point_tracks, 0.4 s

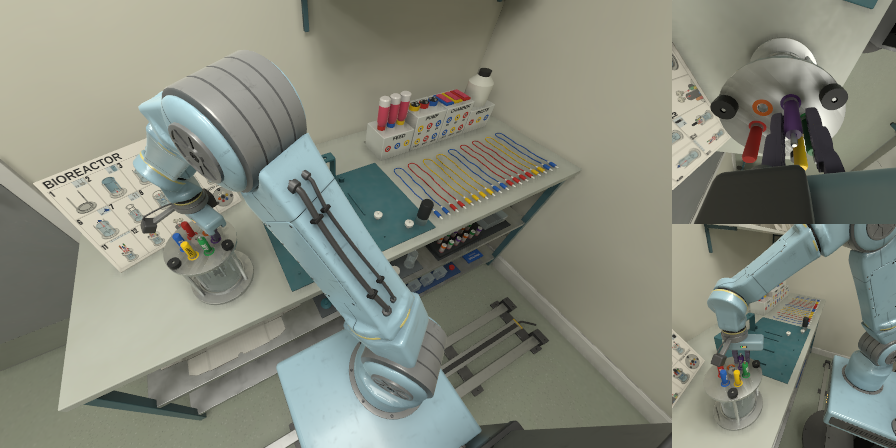R -306 11 636, 1 62 78, 78 49 -40, 22. Base. Camera 710, 0 -63 -78
0: (184.7, 192.0, 0.542)
1: (202.2, 223.4, 0.644)
2: (212.6, 232.1, 0.627)
base: (0.000, 0.000, 0.000)

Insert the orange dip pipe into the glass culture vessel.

0: (183.7, 191.4, 0.542)
1: (201.4, 222.9, 0.644)
2: (211.8, 231.6, 0.627)
